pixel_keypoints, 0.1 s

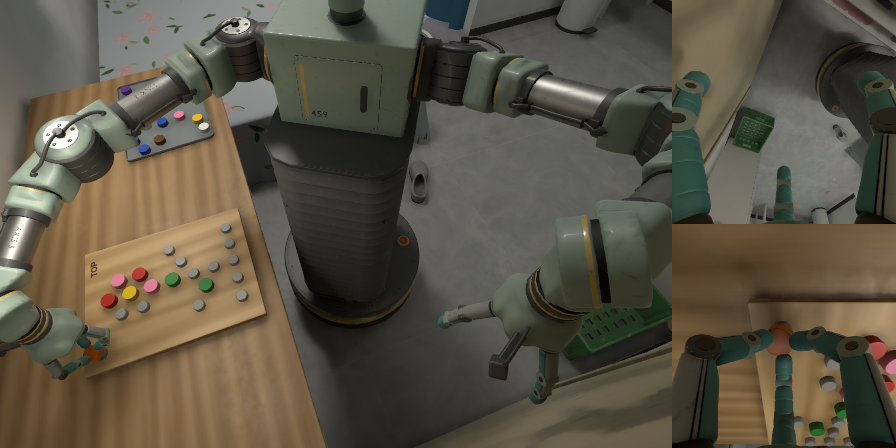R -491 249 737, 4 52 85, 18 -84 51, 18, tips 0 -21 142, 14 7 141, -13 8 141. L 237 156 519, 4 53 85, -97 -18 15, 142, tips 0 82 147, 71 -41 147, -71 -41 147. Base. Camera 1574, -4 -53 -85

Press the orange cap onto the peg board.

R212660496249701495260667499t500532478i465481467m536480466 L703621500 B500500500
